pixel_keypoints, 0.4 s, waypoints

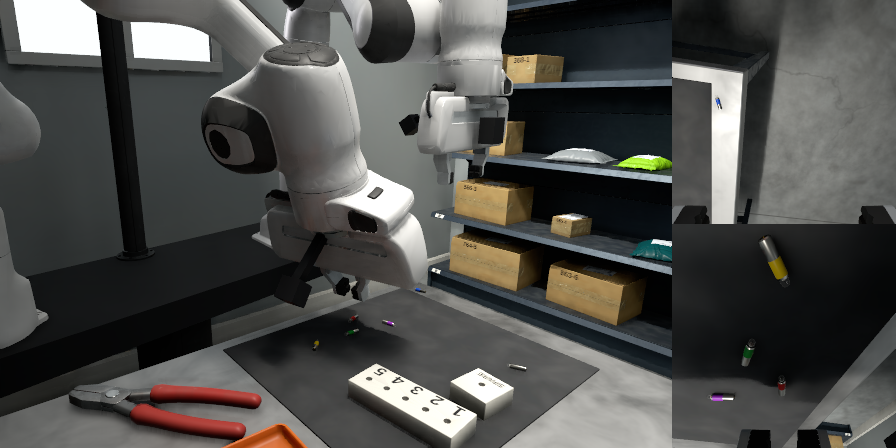R 18 78 579, 18 85 50, -82 -15 55, 14. L 187 -77 700, 0 97 26, 68 -19 71, 80. Camera 270, 0 -97 -26

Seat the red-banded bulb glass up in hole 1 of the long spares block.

R487521495525633513503623513 L630297500
